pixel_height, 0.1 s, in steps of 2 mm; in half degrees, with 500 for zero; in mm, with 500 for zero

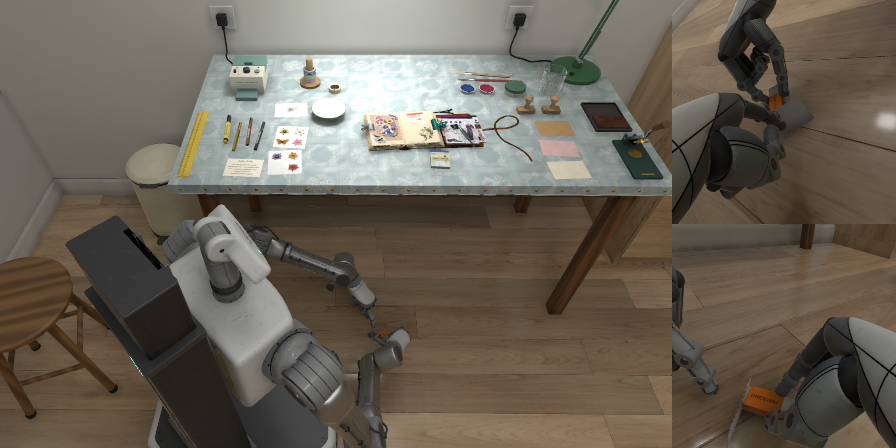R 187 1619 880, -27 87 41, 80 -3 60, 8, tips 16 32 134, 17 64 135, 7 48 67, -11 47 60. L 89 1607 981, -4 100 4, -79 -6 61, 0, tips 27 -86 101, 31 -118 131, 6 -43 71, -11 -40 63. Camera 1666, 0 75 67, 100 0 0

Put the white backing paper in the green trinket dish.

R387336024500500500492t499528490i506471486m500500501r500499500 L360310035500500500500t500500501i500500500m500500498r500500500
